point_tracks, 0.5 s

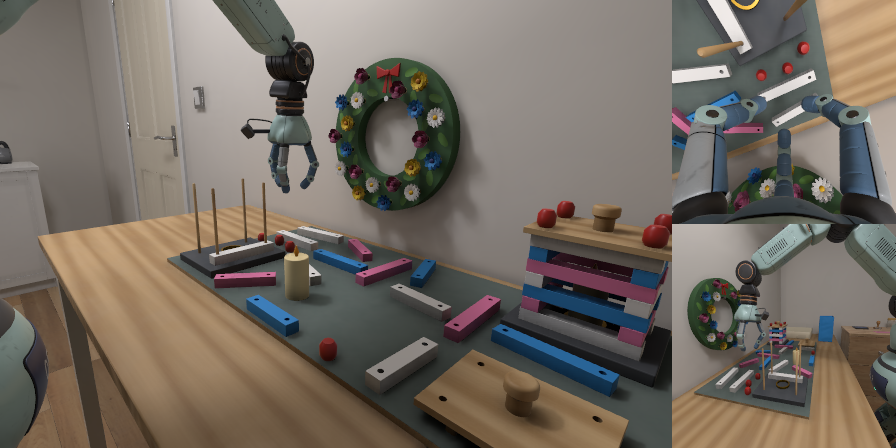R -103 -92 834, -4 94 35, 17 -34 93, 46, tips 0 -31 147, 27 16 147, -27 16 147. Base. Camera 283, 1 -97 -25
0: (289.0, 127.6, 0.792)
1: (284.7, 185.9, 0.803)
2: (293.2, 179.0, 0.865)
3: (0.000, -0.031, 0.147)
4: (0.027, 0.016, 0.147)
5: (-0.027, 0.016, 0.147)
base: (0.000, 0.000, 0.000)

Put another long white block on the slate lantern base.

0: (309.3, 158.9, 0.867)
1: (304.7, 211.7, 0.883)
2: (320.1, 203.6, 0.937)
4: (0.028, 0.016, 0.146)
